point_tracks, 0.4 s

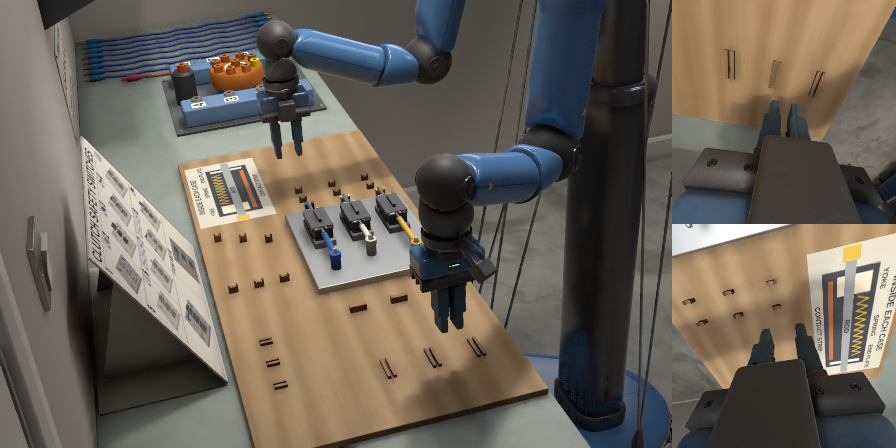R -95 -148 1828, 7 87 49, -97 18 -17, 30. L 162 137 1323, 8 86 50, 95 -22 21, 13. Base. Camera 890, -8 -86 -50
0: (281.0, 91.9, 1.769)
1: (299.4, 146.4, 1.833)
2: (275.0, 150.6, 1.824)
10: (445.8, 247.6, 1.263)
11: (458.4, 315.7, 1.327)
12: (437.3, 321.1, 1.320)
base: (0.000, 0.000, 0.000)

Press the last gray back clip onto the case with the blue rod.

0: (274.9, 86.6, 1.816)
1: (293.5, 139.5, 1.880)
2: (269.6, 143.7, 1.872)
10: (445.7, 247.5, 1.264)
11: (458.3, 315.7, 1.327)
12: (437.3, 321.1, 1.320)
